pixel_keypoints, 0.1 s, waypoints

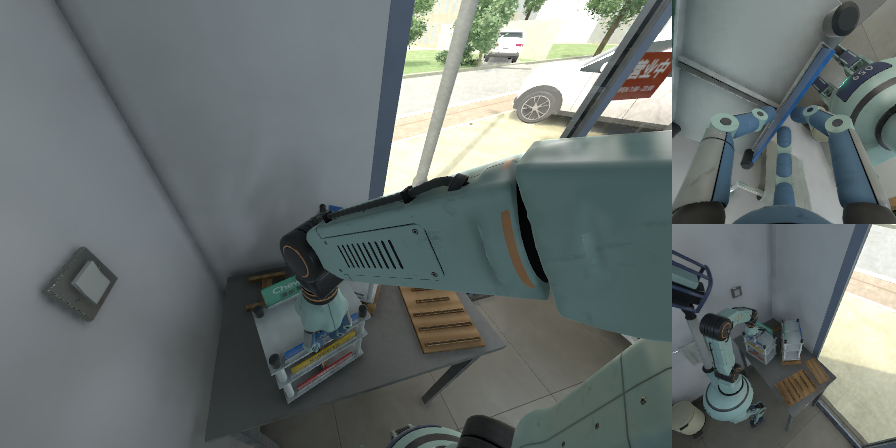R -25 226 465, 1 78 63, 51 54 -68, 20, tips 0 -19 147, 15 9 147, -15 9 146. Base. Camera 747, 0 -76 -65

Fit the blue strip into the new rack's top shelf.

R485594411483635435494664421t500501500i499500499m499500500 B499500500
